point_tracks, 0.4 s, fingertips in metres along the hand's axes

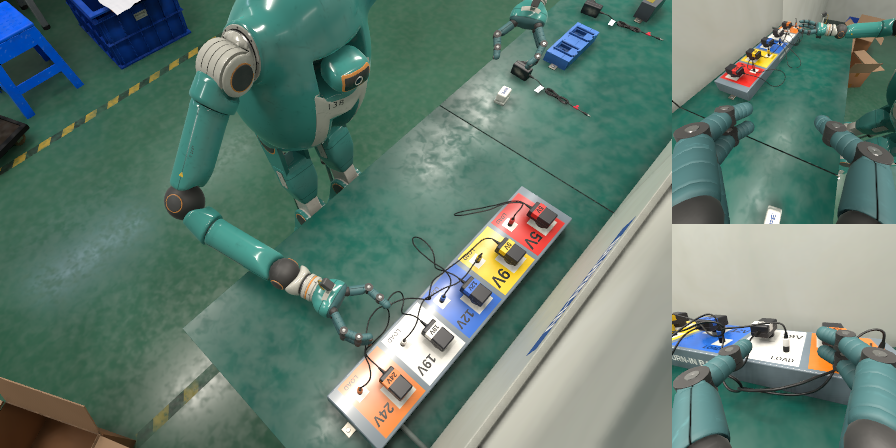R 86 209 966, 87 40 -28, -49 74 -47, 72, tips 0 -45 145, 12 43 145, -12 46 145. L 461 -430 1155, -33 94 4, -92 -33 23, 68, tips 0 43 145, 12 -42 146, -12 -42 146. Base. Camera 1841, -3 -50 -86
0: (326.6, 294.8, 1.000)
1: (383.8, 302.2, 0.988)
2: (364.9, 337.7, 0.945)
3 thumb: (0.000, -0.045, 0.145)
4 index: (0.012, 0.043, 0.145)
5 middle: (-0.012, 0.046, 0.145)
10: (528.8, 12.7, 1.151)
11: (495.9, 53.1, 1.165)
12: (529.8, 61.4, 1.146)
13 thumb: (0.000, 0.043, 0.145)
14 index: (0.012, -0.042, 0.146)
15 middle: (-0.012, -0.042, 0.146)
base: (0.000, 0.000, 0.000)

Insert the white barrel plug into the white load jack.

0: (309.1, 279.7, 0.983)
1: (367.1, 286.9, 0.971)
2: (347.2, 322.1, 0.928)
3 thumb: (0.000, -0.044, 0.144)
5 middle: (-0.012, 0.043, 0.145)
10: (528.7, 12.9, 1.151)
11: (495.7, 53.2, 1.166)
12: (529.9, 61.6, 1.146)
13 thumb: (0.000, 0.042, 0.145)
